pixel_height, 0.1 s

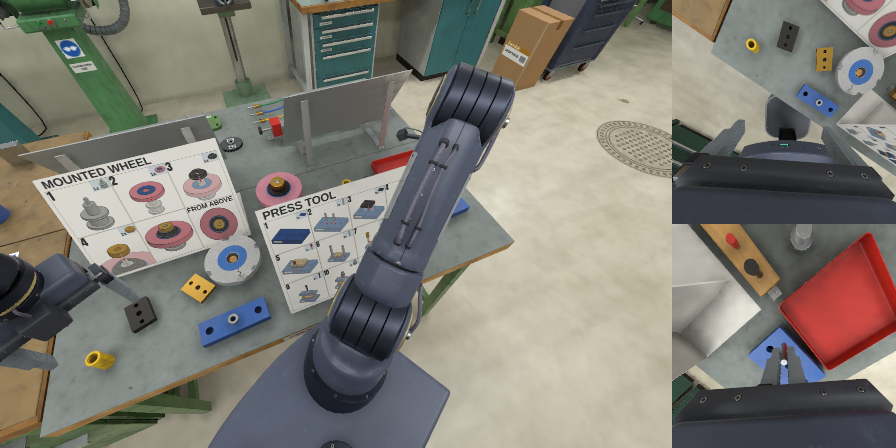R 260 615 601, 0 100 -1, 20 1 98, 9. L -360 420 113, 0 100 0, 62 0 78, 110. Base. Head -52 55. Camera 739, 0 82 58, 100 0 0

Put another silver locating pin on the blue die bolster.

R431188104500500500491 L089325320 B500500500
